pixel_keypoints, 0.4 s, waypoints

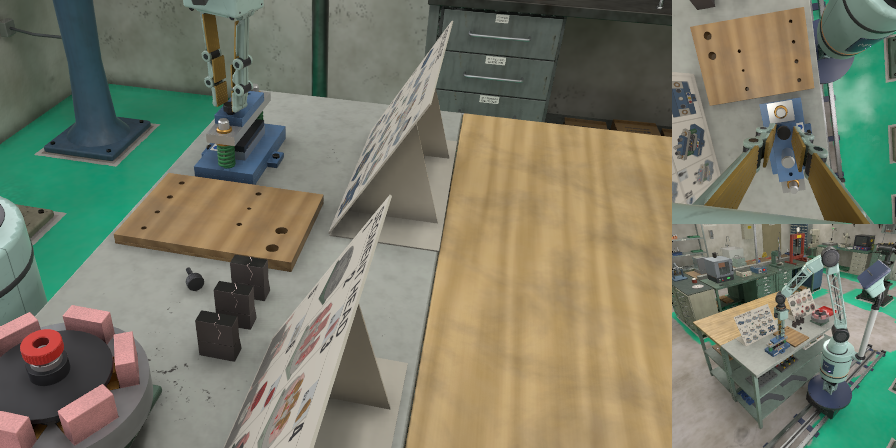R -201 -244 1258, -3 83 56, -86 -31 40, 33. Base. Camera 1515, 2 -83 -56

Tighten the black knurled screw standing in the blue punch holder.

R389212501407306511379307489
